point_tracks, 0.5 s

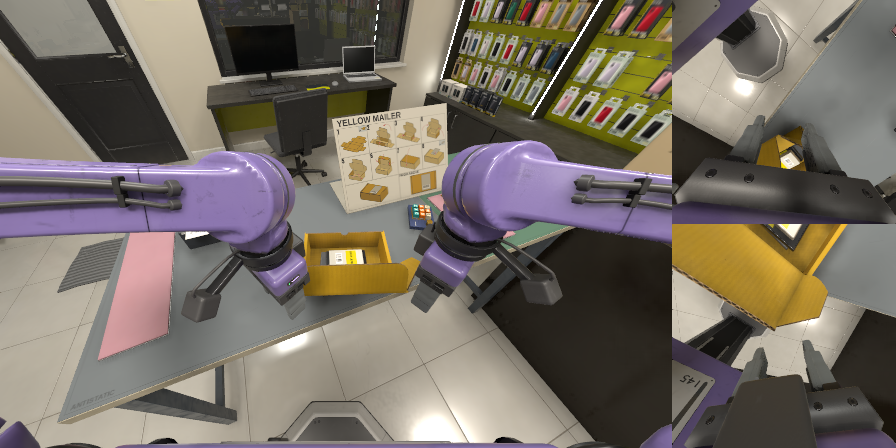R 156 107 369, 0 70 72, 68 -52 51, 52. L -85 117 364, 0 69 72, -73 -49 47, 52. Base. Head 0 46. Camera 531, 0 -70 -72
0: (458.3, 241.6, 0.283)
1: (418.9, 303.6, 0.351)
2: (439.1, 274.2, 0.388)
10: (266.2, 250.2, 0.277)
11: (269.3, 281.1, 0.381)
12: (297.1, 309.8, 0.347)
base: (0.000, 0.000, 0.000)
head: (-0.002, 0.801)

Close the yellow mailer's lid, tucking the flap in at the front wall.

0: (426.8, 229.2, 0.330)
1: (397.3, 285.9, 0.398)
2: (417.5, 261.4, 0.435)
10: (285.9, 234.7, 0.327)
11: (283.9, 265.7, 0.430)
12: (309.3, 289.7, 0.396)
